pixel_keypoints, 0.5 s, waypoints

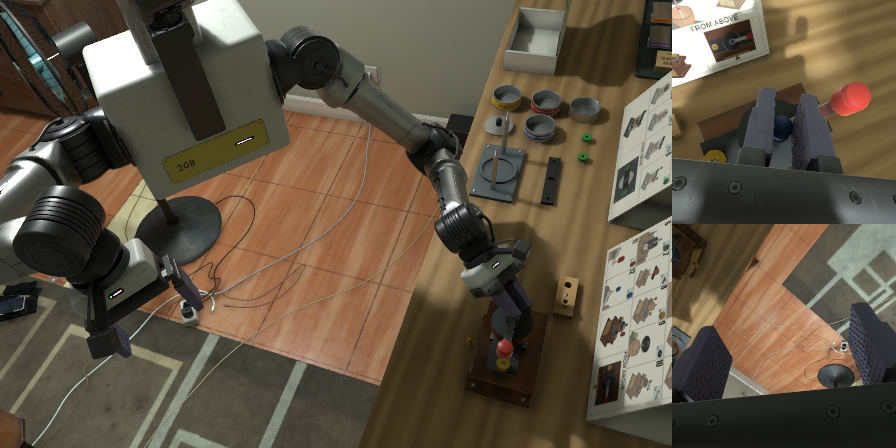R -223 118 735, 38 64 67, -84 54 -4, 94. L 327 148 1069, 58 81 -1, -78 55 -29, 17. Camera 1202, -14 -61 -78

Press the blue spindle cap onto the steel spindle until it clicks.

R259554500 L640544506674629509681619504
